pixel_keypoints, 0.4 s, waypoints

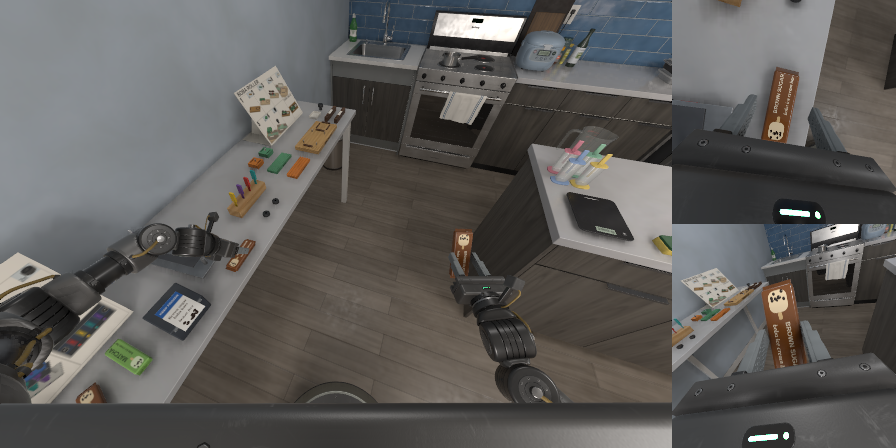R 335 90 626, 0 -67 75, 100 0 1, 46. L -351 82 831, 17 16 97, 95 25 -21, 72. Base. Head 0 50. Camera 1619, 0 -64 -77

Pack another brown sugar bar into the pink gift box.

R647611499615549499637549499 L382542549 B500500500 E499500
